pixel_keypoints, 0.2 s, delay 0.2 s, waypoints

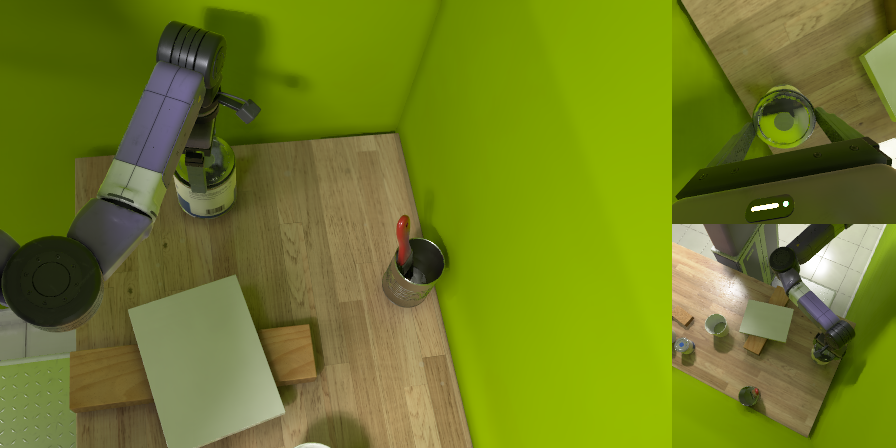R -220 -112 1119, -12 42 90, -5 90 -43, 103. Camera 1115, 12 -43 -90

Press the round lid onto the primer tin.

R363337498372348499362449498
